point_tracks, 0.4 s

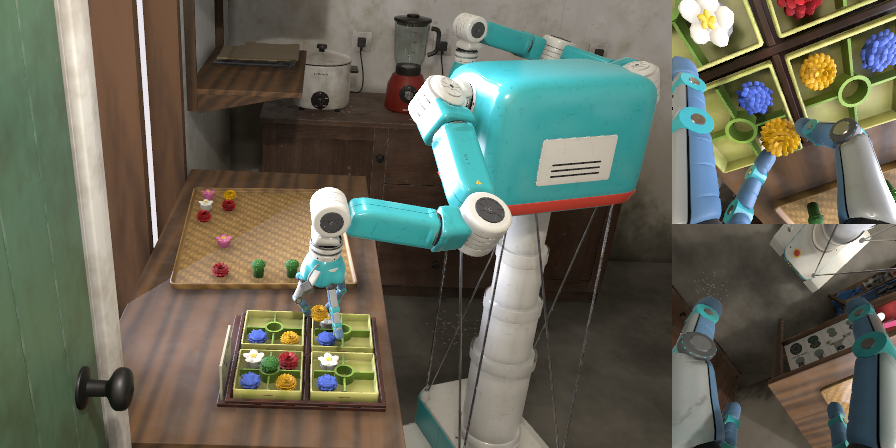R 337 -317 1899, -5 90 43, -94 10 -32, 126, tips 0 -73 123, 72 0 123, 0 72 123, -72 0 123. L -33 160 1328, -10 85 52, -89 15 -42, 29, tips 0 22 123, 89 0 115, 0 -20 123, -93 0 111. Base. Camera 792, 5 -90 -43
0: (464.3, 62.8, 1.847)
1: (482.0, 105.6, 1.922)
2: (434.6, 108.1, 1.875)
3: (0.000, -0.073, 0.123)
4: (0.072, 0.000, 0.123)
5: (0.000, 0.072, 0.123)
6: (-0.072, 0.000, 0.123)
10: (323.8, 255.1, 1.265)
11: (306.2, 309.4, 1.318)
12: (329.3, 304.2, 1.339)
13: (0.000, 0.022, 0.123)
14: (0.089, 0.000, 0.115)
15: (0.000, -0.020, 0.123)
16: (-0.093, 0.000, 0.111)
base: (0.000, 0.000, 0.000)

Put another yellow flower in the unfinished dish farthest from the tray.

0: (464.2, 62.7, 1.848)
1: (482.0, 105.5, 1.922)
2: (434.5, 108.0, 1.875)
10: (350.4, 282.0, 1.185)
11: (333.9, 339.6, 1.236)
12: (348.5, 333.3, 1.256)
13: (0.000, 0.020, 0.122)
14: (0.093, 0.000, 0.111)
15: (0.000, -0.018, 0.122)
16: (-0.094, 0.000, 0.111)
